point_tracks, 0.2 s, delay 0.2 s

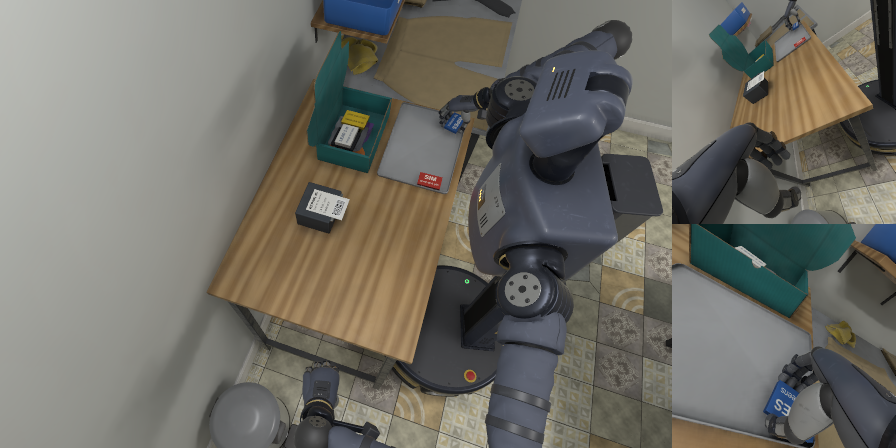R 401 -340 1508, -4 52 85, -87 -44 23, 44, tips 16 16 125, 21 75 125, 4 74 125, -13 73 121, -28 72 109. L -14 378 989, 1 46 89, -8 88 -46, 38, tips 15 -20 125, 21 -73 125, 4 -73 126, -13 -73 121, -28 -76 109. Base. Camera 1217, -1 -46 -89
0: (460.6, 98.4, 1.405)
1: (459.3, 128.5, 1.500)
2: (442.3, 121.3, 1.515)
3: (0.016, 0.016, 0.125)
4: (0.021, 0.075, 0.125)
5: (0.004, 0.074, 0.125)
6: (-0.013, 0.073, 0.121)
7: (-0.028, 0.072, 0.109)
10: (327.8, 381.8, 0.883)
11: (327.8, 402.7, 0.976)
12: (329.9, 375.7, 1.002)
13: (0.015, -0.020, 0.125)
14: (0.021, -0.073, 0.125)
15: (0.004, -0.073, 0.126)
16: (-0.013, -0.073, 0.121)
17: (-0.028, -0.076, 0.109)
base: (0.000, 0.000, 0.000)

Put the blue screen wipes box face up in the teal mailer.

0: (455.9, 86.6, 1.355)
1: (453.3, 116.8, 1.453)
2: (439.2, 112.8, 1.461)
3: (0.015, 0.026, 0.123)
4: (0.021, 0.070, 0.124)
5: (0.004, 0.072, 0.125)
6: (-0.013, 0.070, 0.121)
10: (327.6, 382.0, 0.883)
11: (327.7, 402.9, 0.976)
12: (329.8, 375.8, 1.002)
14: (0.021, -0.074, 0.126)
17: (-0.027, -0.076, 0.109)
